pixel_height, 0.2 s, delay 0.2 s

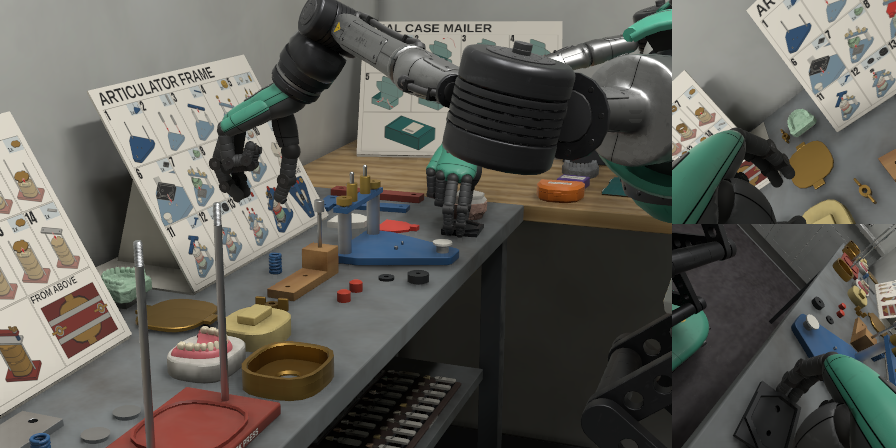R 189 464 1674, -6 100 2, -31 0 -95, 55, tips 15 12 124, 24 82 125, 6 82 125, -10 40 59, -21 40 53. L -93 305 1252, 0 100 1, 92 0 -38, 36, tips 15 -22 124, 24 -72 126, 6 -72 125, -10 -40 66, -22 -40 59. Base. Camera 479, 0 27 96, 100 1 0

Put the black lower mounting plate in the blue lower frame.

R458219018500500500485t500515498i499491499m500493498r499501498l500501498 L259189174500500500501t500501500i500500500m500500500r500500500l500500500
